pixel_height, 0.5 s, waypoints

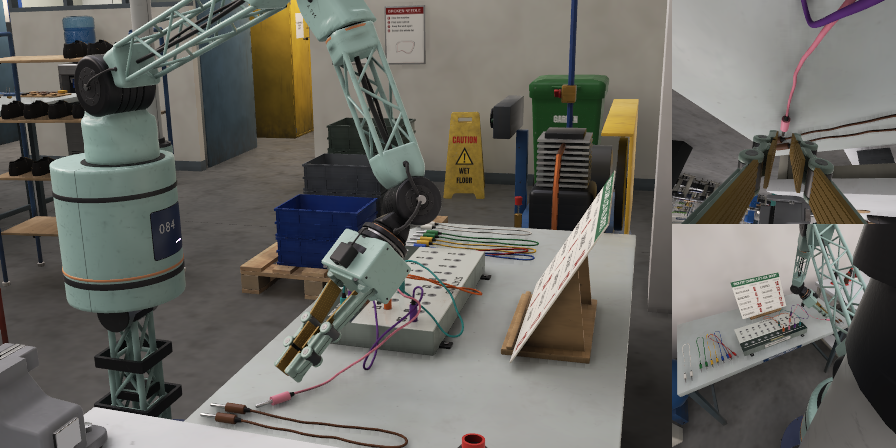R -88 570 1235, -61 67 -42, 57 0 -82, 21. Base. Camera 633, -1 26 96, 100 4 0

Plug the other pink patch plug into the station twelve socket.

R288385024487496519500 B500500500
